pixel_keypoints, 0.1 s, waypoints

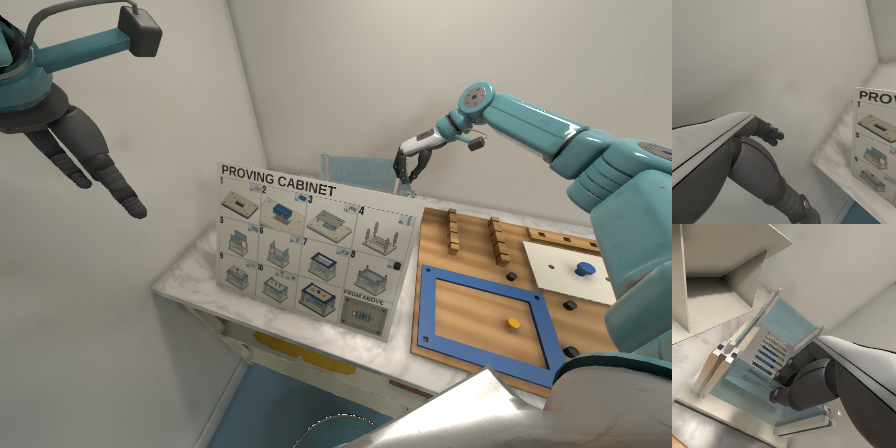R 196 -127 620, -3 71 70, -97 -20 16, 0, tips 15 39 125, 23 52 126, 7 55 126. L -269 -40 268, 0 70 72, 84 39 -38, 96, tips 15 12 123, 21 -106 124, 4 -106 125. Base. Head -22 46. Camera 506, 0 -70 -72

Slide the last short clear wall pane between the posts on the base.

R582367499573431499566430500t500499500i501501500m499501500 L195285596308470575268426558t500500500i500500500 B500500500 E501500
